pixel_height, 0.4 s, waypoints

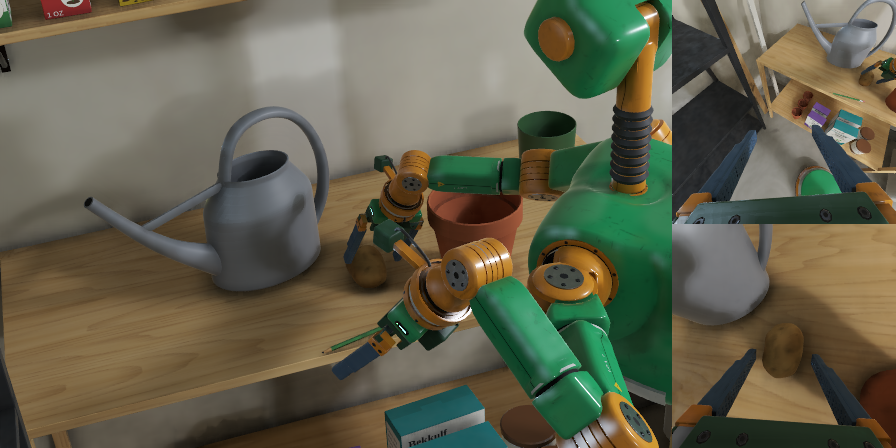R -25 1054 1583, -33 88 34, 92 23 31, 80. L -32 783 991, -51 73 45, 61 -6 79, 80. Camera 1110, -5 53 85, 100 9 0

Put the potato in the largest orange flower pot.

R368263032501500500479 L366345327
